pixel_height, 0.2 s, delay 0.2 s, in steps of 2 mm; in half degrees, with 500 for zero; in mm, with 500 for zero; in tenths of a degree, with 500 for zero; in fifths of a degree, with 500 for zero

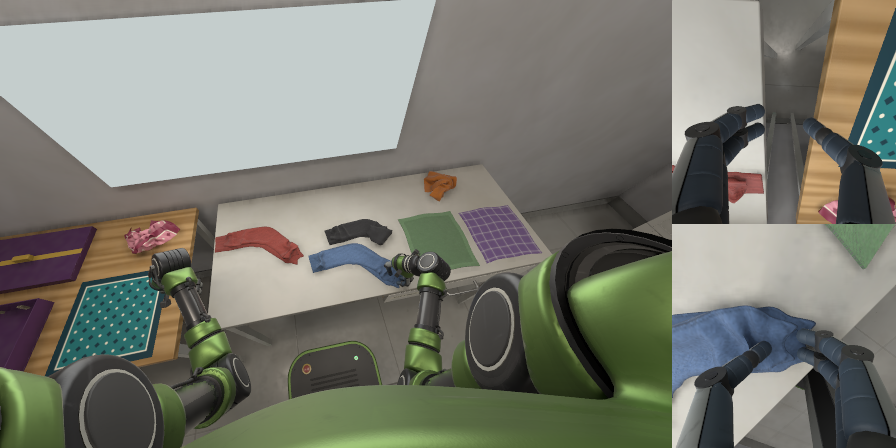R 236 882 323, -3 100 3, 77 4 -64, 27, tips 0 -22 146, 12 22 147, -12 22 147. L -522 818 245, 0 100 0, -99 0 -15, 42, tips 0 30 145, 12 -29 147, -12 -29 147. Base. Head -11 57. Camera 1701, 0 84 54, 100 0 0

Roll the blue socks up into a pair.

R395276409500500500484t500508500i500490500m500490500 L187290441500500500501t500500500i500500500m500500500 B500500500
